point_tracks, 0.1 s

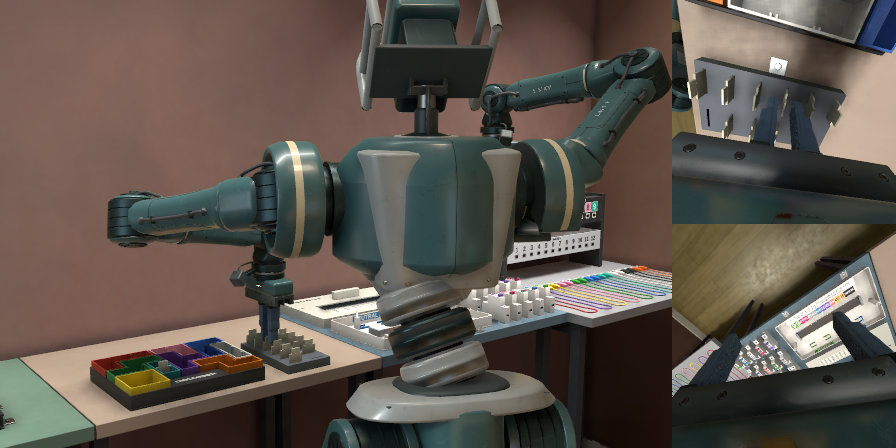R 335 -52 1702, 0 99 15, -97 3 -24, 110. L -135 226 1643, 0 99 15, -60 -12 79, 16. Base. Camera 516, 0 -99 -15
0: (495.9, 140.8, 1.684)
1: (522.3, 197.3, 1.717)
2: (465.2, 198.9, 1.686)
10: (267.9, 276.6, 1.625)
11: (263.7, 332.3, 1.658)
12: (273.3, 336.4, 1.629)
base: (0.000, 0.000, 0.000)

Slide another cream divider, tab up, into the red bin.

10: (267.5, 277.0, 1.625)
11: (265.4, 333.7, 1.651)
12: (270.7, 336.0, 1.635)
